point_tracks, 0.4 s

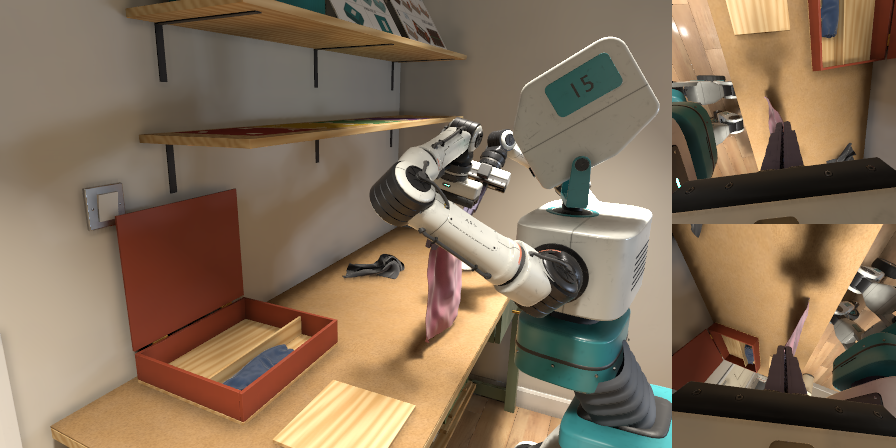R 355 -12 1337, -46 87 -17, 84 36 -41, 2. L 224 43 1115, -16 88 44, -84 -36 41, 2. Base. Camera 596, -1 -97 -25
0: (480.9, 181.3, 1.358)
1: (459.7, 217.1, 1.342)
2: (467.1, 219.9, 1.333)
10: (445.5, 194.5, 1.062)
11: (427.6, 239.9, 1.119)
12: (436.4, 243.5, 1.110)
base: (0.000, 0.000, 0.000)

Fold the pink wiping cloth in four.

0: (470.9, 188.6, 1.377)
1: (450.0, 224.1, 1.361)
2: (457.9, 227.0, 1.351)
10: (433.4, 203.0, 1.080)
11: (416.9, 247.6, 1.137)
12: (426.1, 251.2, 1.127)
